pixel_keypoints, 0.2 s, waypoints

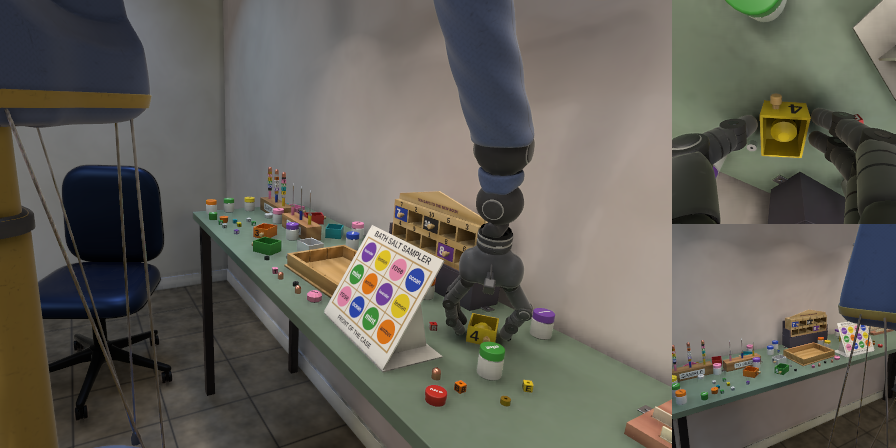R 287 198 901, 4 89 45, -92 -14 36, 63, tips 0 -43 177, 15 42 178, -15 42 178. Base. Camera 442, 4 -97 -26

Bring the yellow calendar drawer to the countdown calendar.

R652572500664656502625643498t500505500i500495500m500495500 B500500500
